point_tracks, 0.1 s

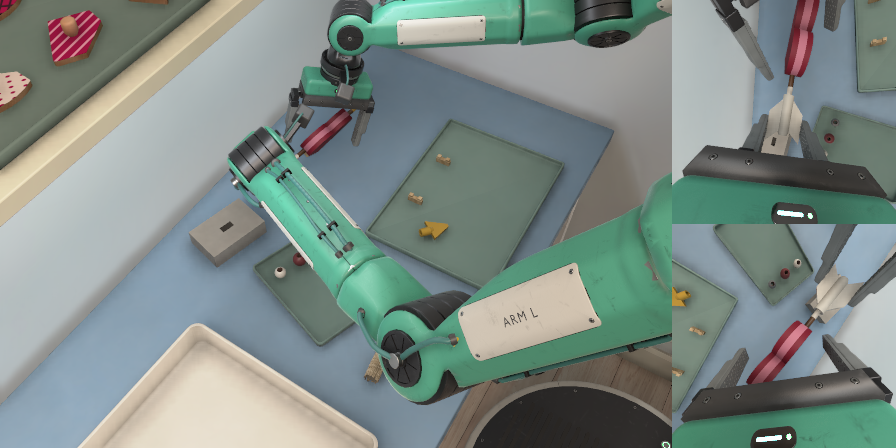R -22 -152 1198, -22 72 65, -95 -2 -30, 110. L -101 -82 1145, -1 2 100, 69 73 -1, 45. Base. Camera 1033, -3 -61 -79
0: (337.9, 74.9, 1.119)
1: (357.6, 137.0, 1.217)
2: (285.5, 132.5, 1.178)
10: (267.0, 166.1, 1.025)
11: (287.3, 187.8, 1.144)
12: (260.2, 159.2, 1.145)
base: (0.000, 0.000, 0.000)

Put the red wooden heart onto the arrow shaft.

0: (338.9, 71.0, 1.115)
1: (358.5, 133.7, 1.213)
2: (286.2, 129.0, 1.173)
10: (266.8, 166.2, 1.024)
11: (285.2, 185.4, 1.144)
12: (262.2, 161.2, 1.144)
